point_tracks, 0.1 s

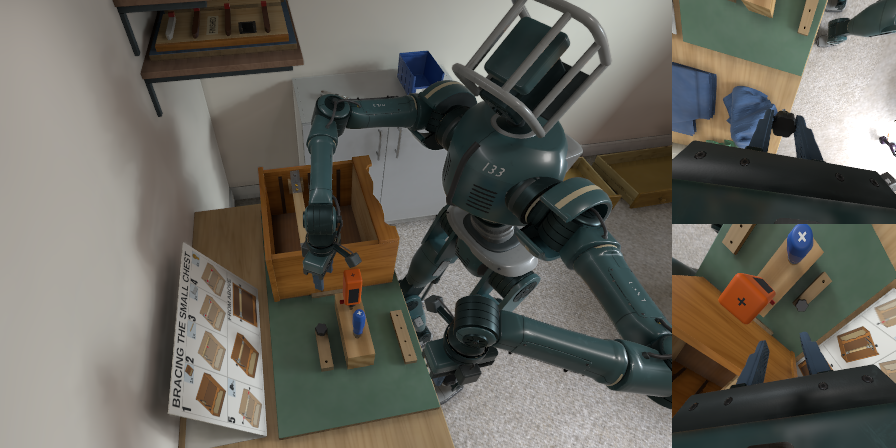R -30 128 993, 1 66 75, -38 70 -61, 44. L 208 283 759, 0 67 74, 98 -17 15, 29. Base. Camera 1850, 0 -67 -75
0: (321.0, 245.1, 0.903)
1: (327.9, 265.6, 1.013)
2: (317.5, 286.1, 0.974)
10: (461.5, 346.4, 0.670)
11: (458.8, 372.2, 0.762)
12: (434.4, 377.9, 0.755)
base: (0.000, 0.000, 0.000)

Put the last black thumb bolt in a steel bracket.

0: (317.7, 267.8, 0.909)
1: (326.2, 286.5, 1.017)
2: (312.5, 306.2, 0.980)
10: (461.7, 346.5, 0.669)
11: (458.4, 372.3, 0.762)
12: (435.1, 377.7, 0.755)
